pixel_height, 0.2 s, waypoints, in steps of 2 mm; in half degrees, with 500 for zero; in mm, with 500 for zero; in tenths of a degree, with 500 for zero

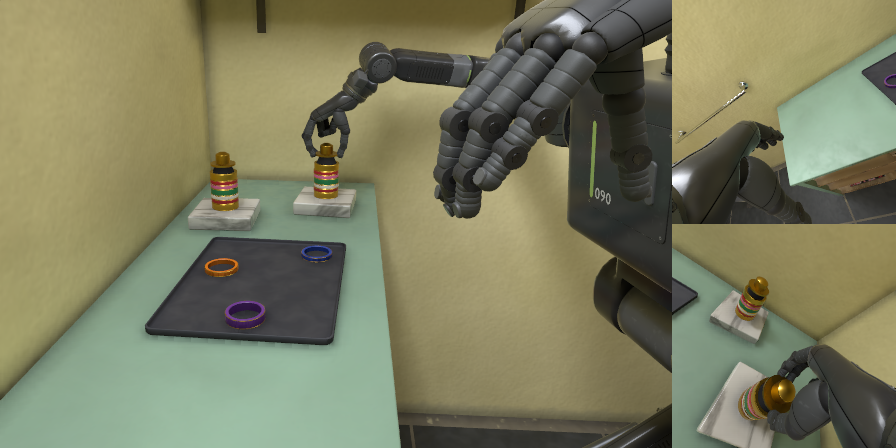R -15 265 1150, 0 100 0, -98 0 21, 44, tips 14 17 124, 24 77 125, 6 76 125, -10 40 59, -21 40 53. L 128 86 298, 0 100 0, 99 0 14, 96, tips 15 12 123, 21 -106 124, 4 -106 125, -13 -107 122, -28 -104 102. Base. Camera 1179, 1 36 93, 100 -2 0

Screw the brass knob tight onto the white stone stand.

R326150458500554500485t503514498i499492499m500493499r500501499l500501499 L545184546 B500500500
